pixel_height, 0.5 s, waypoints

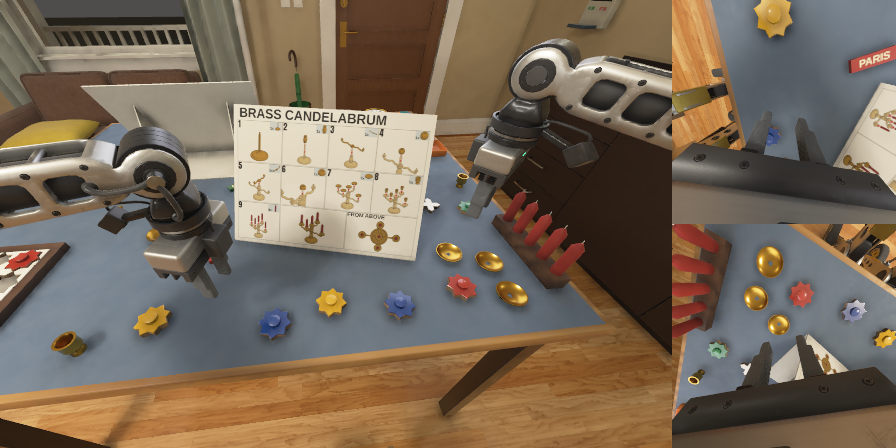R 255 282 360, 0 100 0, -69 0 -72, 34. L -193 345 246, 0 100 0, 17 0 99, 34. Base. Camera 444, 0 67 74, 100 0 0

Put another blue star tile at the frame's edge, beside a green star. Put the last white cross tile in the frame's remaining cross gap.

R479204163 L216278100500500500500 B583497466
